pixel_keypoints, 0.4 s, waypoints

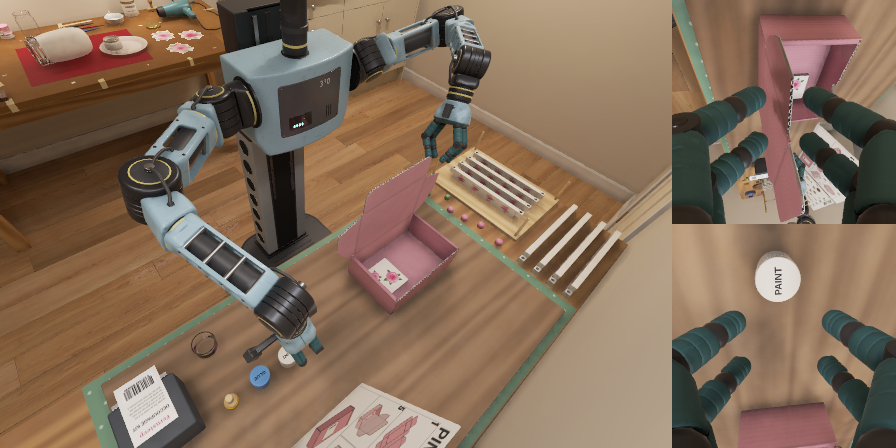R -83 232 674, -3 50 87, -64 -68 36, 49, tips 19 -33 131, 19 33 131, -19 33 131, -19 -33 131. L 267 -178 851, -23 91 36, 73 40 -56, 23, tips 19 20 131, 19 -19 131, -19 -20 131, -19 20 131. Base. Camera 782, 6 -63 -77

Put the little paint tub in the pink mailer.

R443654489460697489438651492t500500500i500501500m500501500r500499500 L618325500611401498593392503t500500500i500500500m500500500r500500500 B500500500
